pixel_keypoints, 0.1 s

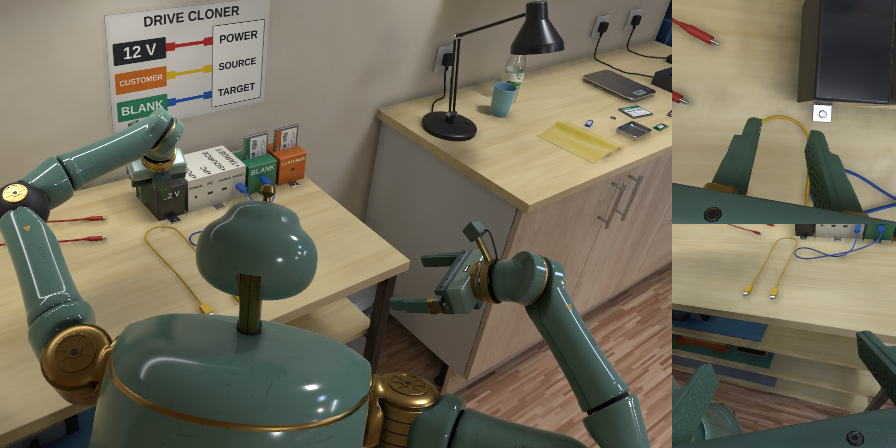R 130 96 1145, -77 6 63, 51 -54 67, 110. L -392 -63 1478, -27 54 80, 87 -21 44, 36. Base. Camera 938, 12 -81 -57

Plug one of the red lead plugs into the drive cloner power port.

R641584500 L312406496326454497299458501 B500500500
